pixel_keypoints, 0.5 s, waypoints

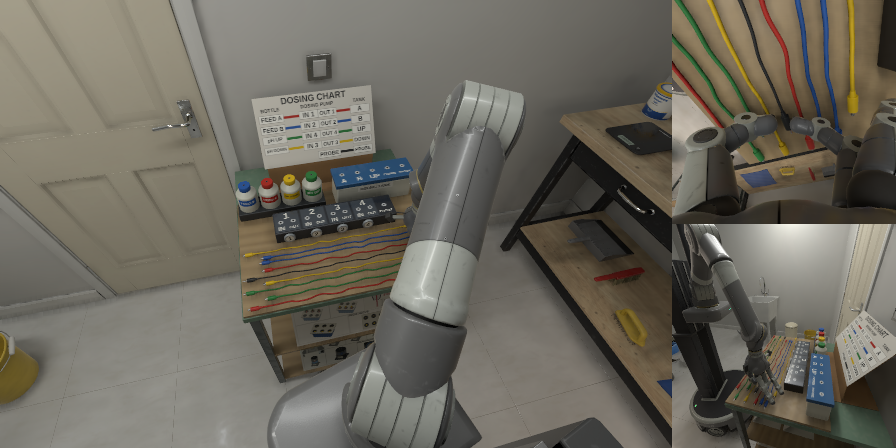R 261 68 1074, 8 63 77, 16 -77 61, 15, tips 0 -21 158, 30 122 159, 0 18 160, -30 122 159. Base. Head -28 50. Camera 1665, 0 -64 -77

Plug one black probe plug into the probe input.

R580501514576539516576530510t500506500i500502498m500494500r500502498
